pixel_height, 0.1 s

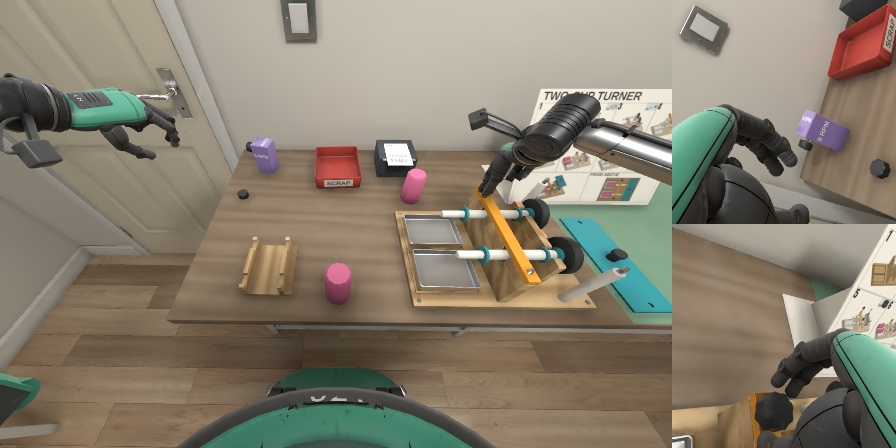R 358 354 396, 0 100 0, 56 0 83, 38, tips 15 20 125, 24 74 126, 7 73 125, -10 40 66, -22 39 59. L -349 252 397, -7 91 41, -69 25 -68, 32, tips 15 -23 124, 23 -70 125, 6 -70 125, -10 -40 66, -22 -39 59. Base. Head 0 46. Camera 494, 0 78 62, 100 0 0

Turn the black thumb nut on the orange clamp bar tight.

R488184140500474500499t500499500i500499500m500500500r500500500l500500500 L159145242500500500501t500500500i500500500m500501500r500500500l500500500 B500500500
